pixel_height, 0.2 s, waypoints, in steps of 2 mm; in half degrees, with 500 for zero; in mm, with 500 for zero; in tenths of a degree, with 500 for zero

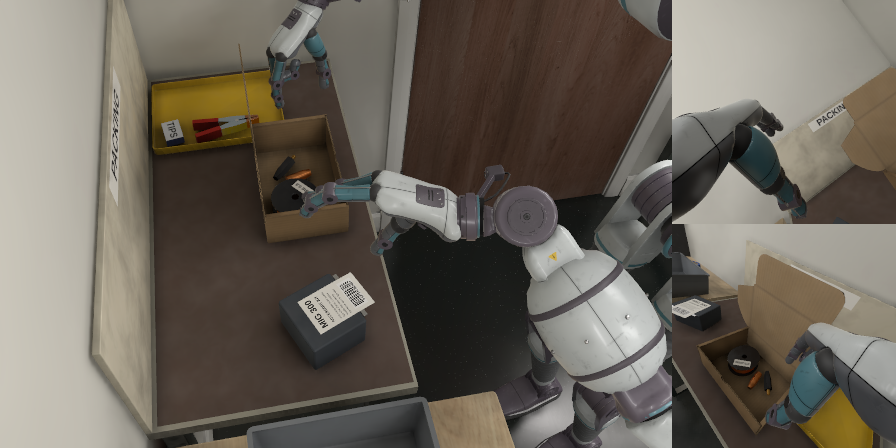R -76 909 1025, 12 97 -23, -82 -3 -57, 58, tips 21 4 153, 21 111 155, 9 55 92. L 14 779 584, -71 71 6, 70 71 -7, 119, tips 22 14 152, 30 -130 154, 6 -130 154. Base. Camera 1888, 0 80 60, 100 0 0

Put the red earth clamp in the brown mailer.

R302067497502493502501t500499500i500500500m500500500 L346224554500499499500 B500500500
